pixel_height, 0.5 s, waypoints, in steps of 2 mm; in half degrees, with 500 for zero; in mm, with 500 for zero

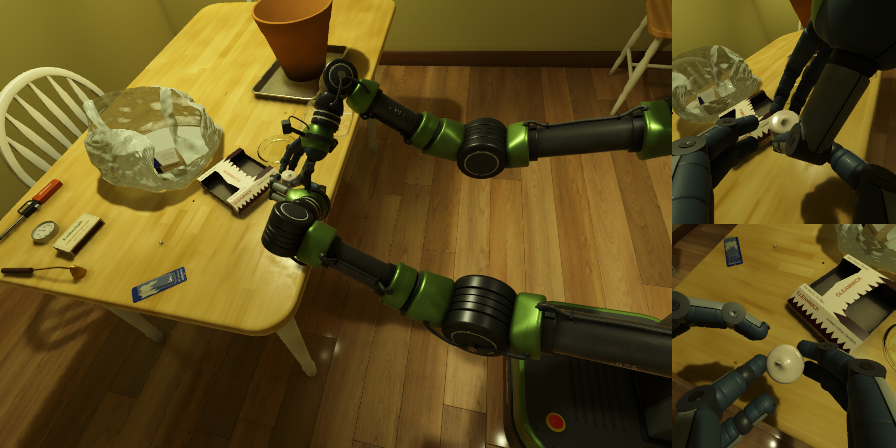R -189 614 635, -67 73 -13, -22 -3 97, 29, tips 0 -23 145, 12 21 146, -12 24 147. L -181 610 608, -41 32 85, 87 41 26, 48, tips 0 33 145, 12 -32 147, -12 -32 147. Camera 1473, -10 78 62, 99 13 0

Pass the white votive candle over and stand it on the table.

R289175430500500500485t500510497i500493498m500490497 L288178428500500501498t500499500i500502501m500502501
